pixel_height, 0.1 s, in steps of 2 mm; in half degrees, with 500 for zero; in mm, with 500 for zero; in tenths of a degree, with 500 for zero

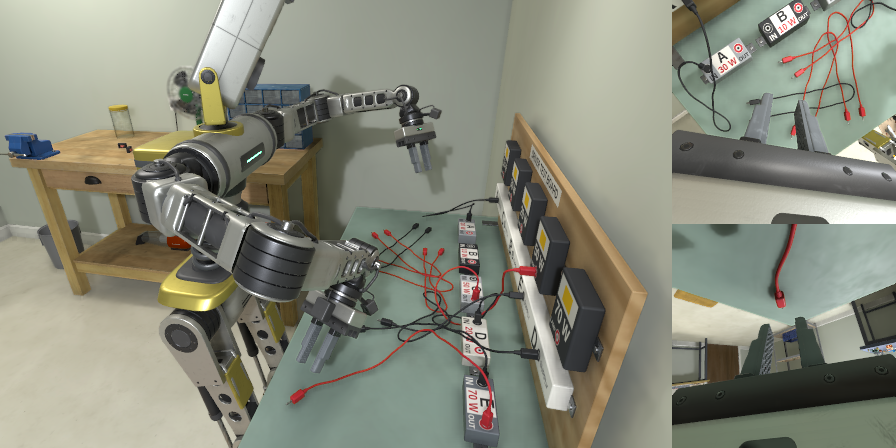R -61 556 567, -45 74 -49, 74 0 -68, 27. L 242 392 1151, 22 90 -38, -86 0 -51, 27. Base. Camera 1474, -1 44 90, 100 3 0

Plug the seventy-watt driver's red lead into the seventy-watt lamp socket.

R309360459500500500500 L422166541 B500500500
